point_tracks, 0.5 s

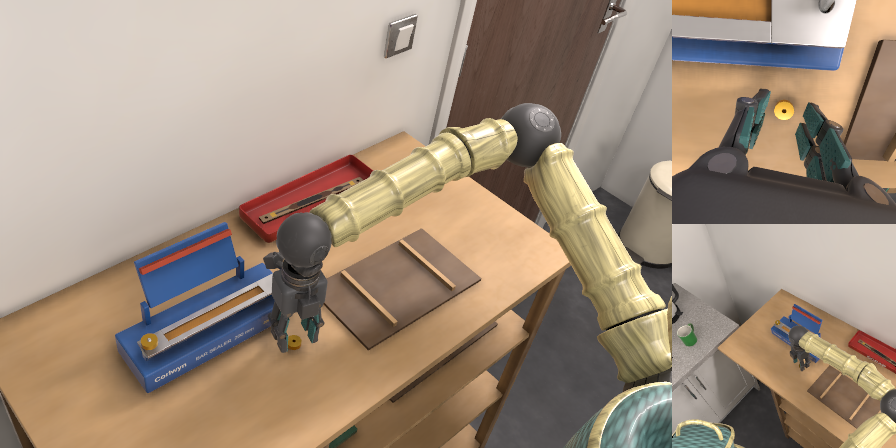R -74 192 1272, -10 73 68, 90 -23 38, 46. Base. Camera 1054, 9 -73 -68
0: (298.3, 285.7, 1.190)
1: (276.7, 335.5, 1.259)
2: (310.7, 325.0, 1.284)
base: (0.000, 0.000, 0.000)

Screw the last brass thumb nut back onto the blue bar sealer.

0: (297.7, 293.4, 1.203)
1: (276.4, 342.3, 1.272)
2: (310.0, 331.8, 1.297)
